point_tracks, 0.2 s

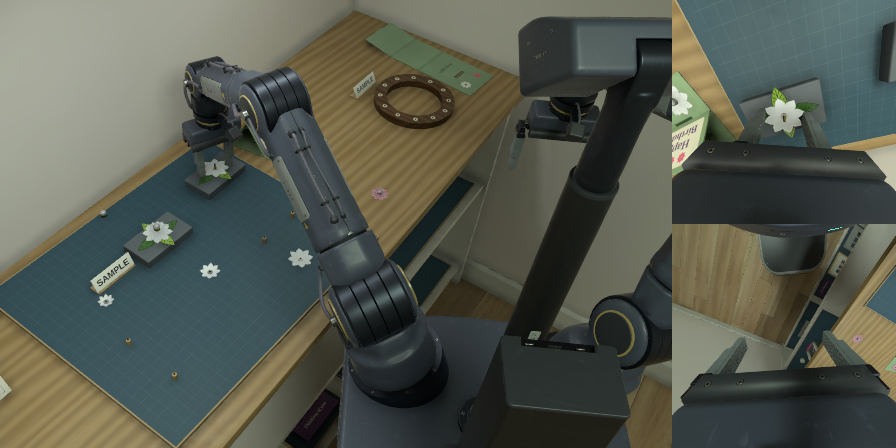R 372 -104 1257, -6 68 73, -100 -10 1, 110. L -257 -125 1515, -6 68 73, -84 36 -41, 52. Base. Camera 1930, 6 -68 -73
0: (566.8, 109.2, 1.170)
1: (583.2, 167.4, 1.257)
2: (509.5, 160.1, 1.258)
10: (210.4, 119.3, 1.428)
11: (198.3, 169.6, 1.500)
12: (229.3, 158.6, 1.530)
base: (0.000, 0.000, 0.000)

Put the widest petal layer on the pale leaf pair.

10: (210.2, 119.1, 1.427)
11: (195.6, 170.2, 1.498)
12: (231.3, 157.4, 1.532)
